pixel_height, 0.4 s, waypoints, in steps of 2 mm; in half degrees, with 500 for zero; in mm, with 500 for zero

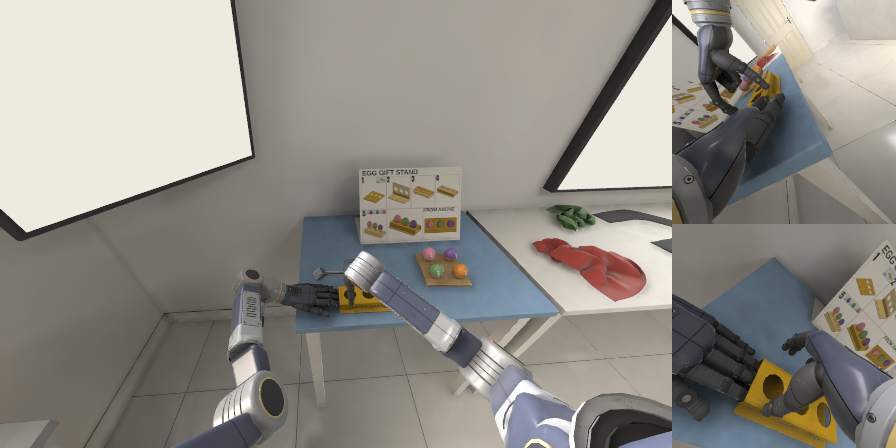R 43 576 451, 0 100 3, -4 -3 100, 89, tips 15 -6 124, 24 98 125, 6 97 125, -10 41 66, -22 39 60. L -68 657 404, 33 94 4, -94 33 -11, 27, tips 56 -104 75, 26 -142 97, 4 -150 105, -18 -145 98, -39 -121 88. Camera 1437, 0 59 80, 100 0 0

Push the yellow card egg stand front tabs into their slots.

R349286428500500500496t500504501i500500500m500499500r500500500l500500500 L304313393500500500494t500500500i502499499m499512511r500500500l500498497
